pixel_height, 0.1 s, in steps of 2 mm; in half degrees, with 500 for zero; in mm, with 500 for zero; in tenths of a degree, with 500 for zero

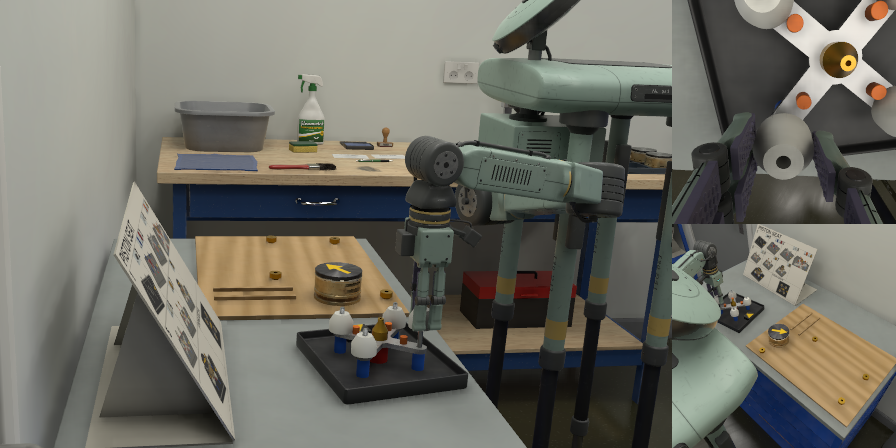R 160 459 1221, 0 100 0, -23 0 97, 38. Base. Camera 1415, 1 25 97, 100 -5 0

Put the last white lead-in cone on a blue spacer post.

R420315476500500500490 B500500500
